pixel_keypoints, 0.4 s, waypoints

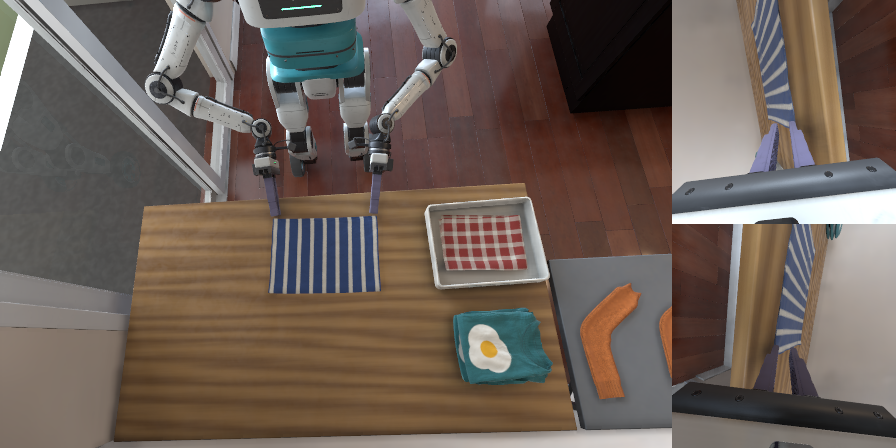R -192 -38 1149, 16 99 7, -6 8 -100, 20. L 117 -45 1127, -9 99 9, 7 -8 99, 20. Base. Camera 1899, -7 -30 -95

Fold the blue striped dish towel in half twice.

R434411471440468479438470487 L539406471534465479535466487
